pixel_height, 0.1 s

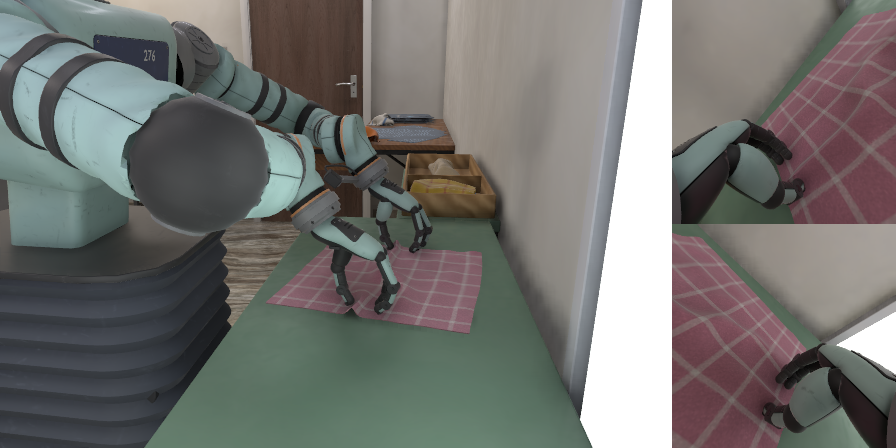R 30 285 599, 3 100 -1, 93 -3 -37, 28, tips 13 22 103, 18 60 105, 3 64 104. L 105 285 811, 2 100 -1, -95 2 30, 27, tips 13 -22 103, 18 -60 104, 4 -64 104. Base. Camera 297, 0 29 96, 100 1 0

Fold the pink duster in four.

R362300011500500500491t500506499i500496500m500496500 L400245010500500500489t501494500i500505500m500504500 B500500500
